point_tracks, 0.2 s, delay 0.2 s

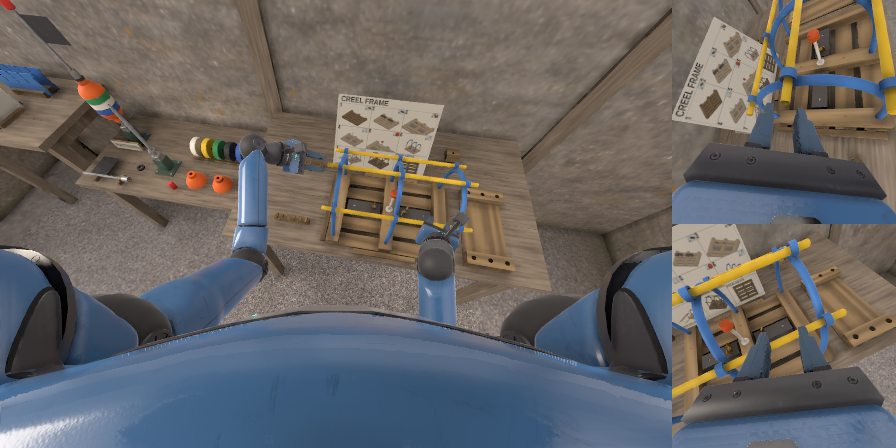R 302 2 697, 38 -39 84, 88 42 -21, 40. L -52 -202 782, 77 2 64, -15 98 15, 30. Base. Head 0 63. Camera 874, 0 -45 -89
0: (435.6, 241.9, 0.597)
1: (426.8, 219.4, 0.704)
2: (446.5, 227.9, 0.691)
10: (287.0, 155.1, 0.705)
11: (318.4, 169.9, 0.786)
12: (320.5, 154.9, 0.778)
base: (0.000, 0.000, 0.000)
head: (0.002, 1.099)

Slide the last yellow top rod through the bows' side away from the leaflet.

0: (435.6, 242.0, 0.596)
1: (426.9, 219.5, 0.703)
2: (446.6, 228.0, 0.691)
10: (295.7, 156.3, 0.704)
11: (326.9, 166.8, 0.782)
12: (327.7, 160.8, 0.779)
head: (0.000, 1.100)
